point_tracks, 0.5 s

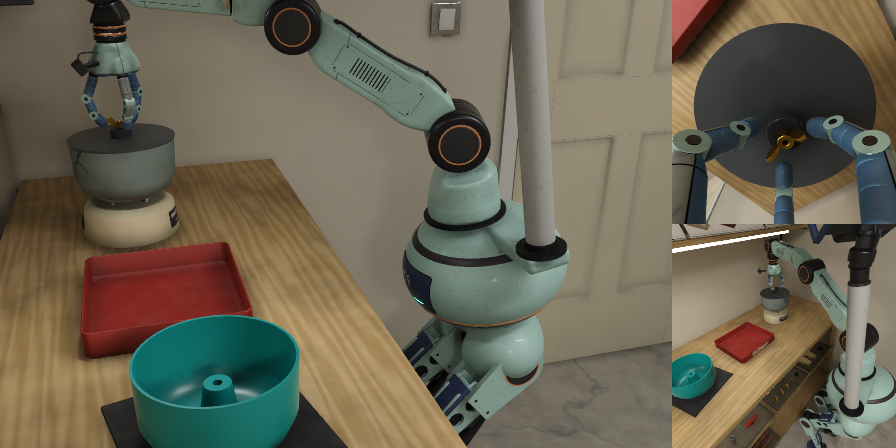R -417 -203 1400, 0 92 39, -59 -31 75, 50, tips 0 -33 147, 28 16 147, -29 17 147. Base. Camera 585, 0 -92 -38
0: (111.8, 55.5, 1.353)
1: (126.0, 122.1, 1.374)
2: (112.9, 114.6, 1.426)
3: (0.000, -0.033, 0.147)
4: (0.028, 0.016, 0.147)
5: (-0.029, 0.017, 0.147)
base: (0.000, 0.000, 0.000)

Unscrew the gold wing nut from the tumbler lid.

0: (111.6, 55.6, 1.353)
1: (108.6, 121.2, 1.380)
2: (128.7, 115.4, 1.420)
3: (0.000, -0.021, 0.147)
4: (0.017, 0.010, 0.147)
5: (-0.019, 0.011, 0.147)
